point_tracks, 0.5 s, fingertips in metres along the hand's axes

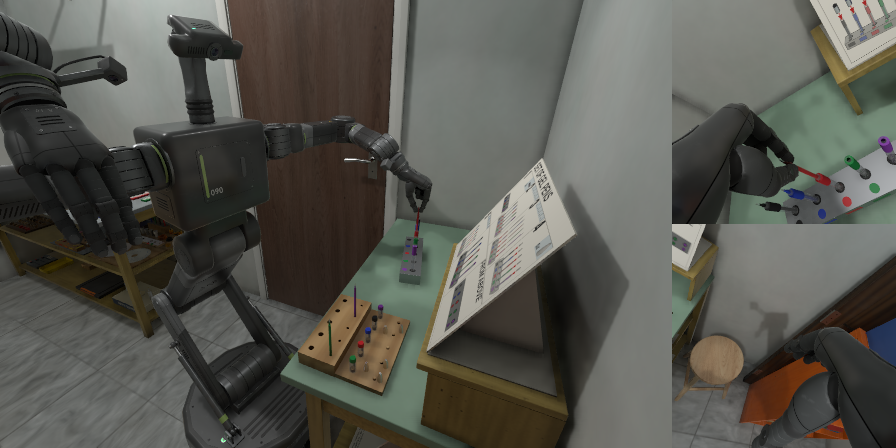R -275 1 376, 2 91 42, 80 24 -56, 96, tips 15 -12 123, 21 106 124, 4 106 125, -13 107 122, -28 104 102. L 267 -50 1009, 11 91 40, -95 -2 30, 0, tips 16 -39 124, 17 -54 126, 6 -45 63, -10 -43 56, -22 -42 51. Base. Camera 589, -2 -91 -42
0: (68.4, 119.0, 0.325)
1: (89.3, 212.8, 0.408)
2: (127.0, 236.2, 0.343)
3 thumb: (0.015, -0.012, 0.123)
4 index: (0.021, 0.106, 0.124)
5 middle: (0.004, 0.106, 0.125)
6 ring: (-0.013, 0.107, 0.122)
7 little: (-0.028, 0.104, 0.102)
10: (417.7, 171.2, 0.960)
11: (414.6, 207.4, 1.012)
12: (421.0, 207.5, 1.006)
13 thumb: (0.016, -0.039, 0.124)
14 index: (0.017, -0.054, 0.126)
15 middle: (0.006, -0.045, 0.063)
16 ring: (-0.010, -0.043, 0.056)
17 little: (-0.022, -0.042, 0.051)
base: (0.000, 0.000, 0.000)

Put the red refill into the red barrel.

0: (68.4, 119.0, 0.325)
1: (89.3, 212.8, 0.408)
2: (127.1, 236.3, 0.343)
10: (415.9, 190.4, 0.986)
11: (413.0, 224.8, 1.037)
12: (419.2, 224.9, 1.031)
13 thumb: (0.017, -0.050, 0.121)
14 index: (0.018, -0.042, 0.121)
16 ring: (-0.011, -0.043, 0.056)
